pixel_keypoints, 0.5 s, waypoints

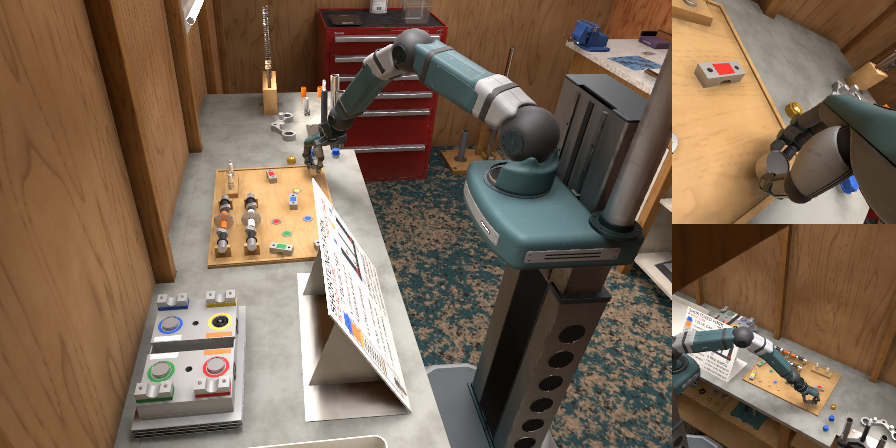R -71 -190 1640, -2 81 58, -63 -46 63, 26, tips 16 25 124, 23 65 125, 6 66 125. Base. Camera 846, 2 -81 -58

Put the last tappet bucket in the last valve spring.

R461353420466410427459405421t500513497i500495498m500494498 B500500500
